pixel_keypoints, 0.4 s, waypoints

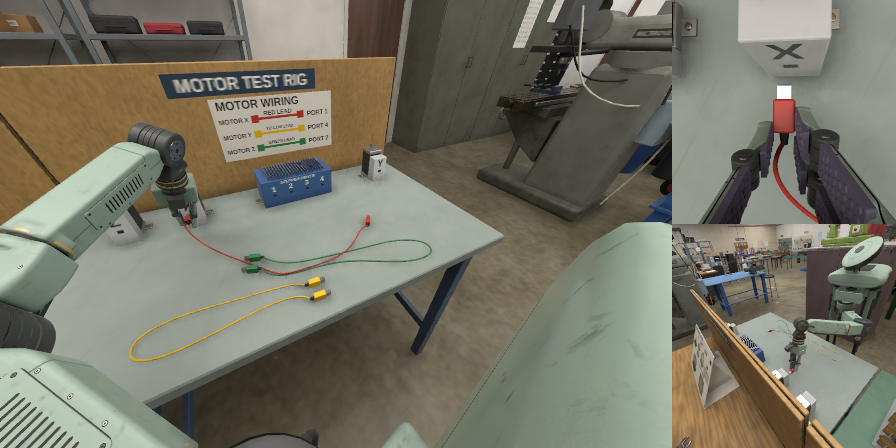R -417 -14 638, -27 58 77, 88 -17 44, 17. Base. Camera 1340, 0 -78 -62

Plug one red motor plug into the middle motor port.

R342449516349493520357491508 B500500500
